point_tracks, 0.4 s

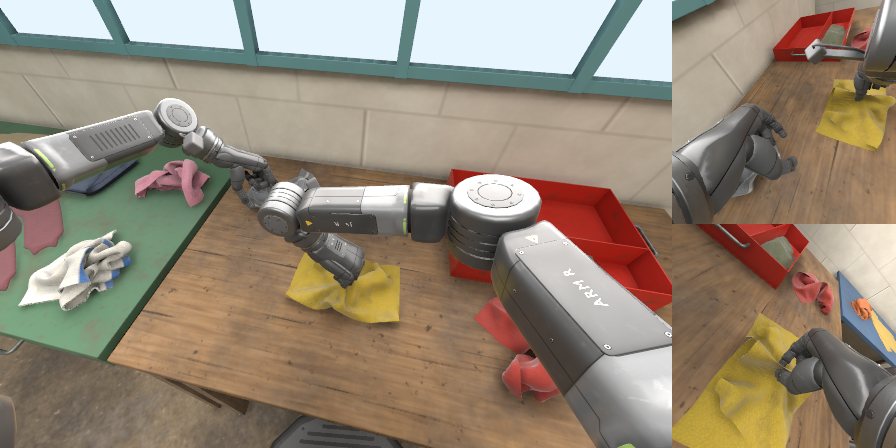R 18 112 604, 0 66 75, 97 18 -16, 0, tips 16 41 123, 17 56 124, 6 45 62, -10 43 56, -22 42 51. L -171 -55 636, 18 84 51, -86 39 -34, 21, tips 15 -22 124, 15 -72 125, 6 -44 74, -10 -40 66, -21 -39 59. Base. Head 4 46. Camera 1377, 0 -66 -75
0: (344.7, 240.5, 0.514)
1: (338.8, 273.4, 0.606)
2: (347.8, 275.3, 0.603)
3: (0.016, 0.041, 0.123)
4: (0.017, 0.056, 0.124)
5: (0.006, 0.045, 0.062)
6: (-0.010, 0.043, 0.056)
7: (-0.022, 0.042, 0.051)
10: (242.3, 147.6, 0.575)
11: (251.9, 202.2, 0.629)
12: (268.8, 195.8, 0.643)
13: (0.015, -0.022, 0.124)
14: (0.015, -0.072, 0.125)
15: (0.006, -0.044, 0.074)
16: (-0.010, -0.040, 0.066)
17: (-0.021, -0.039, 0.059)
base: (0.000, 0.000, 0.000)
head: (0.070, 0.804)

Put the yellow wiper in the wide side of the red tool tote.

0: (344.7, 229.9, 0.492)
1: (338.7, 266.0, 0.583)
2: (348.1, 267.7, 0.580)
3: (0.019, 0.064, 0.112)
4: (0.020, 0.033, 0.113)
5: (0.006, 0.045, 0.063)
6: (-0.011, 0.042, 0.056)
10: (242.3, 147.6, 0.575)
11: (252.0, 202.2, 0.630)
12: (268.8, 195.9, 0.643)
15: (0.006, -0.043, 0.074)
17: (-0.022, -0.040, 0.059)
head: (0.072, 0.804)
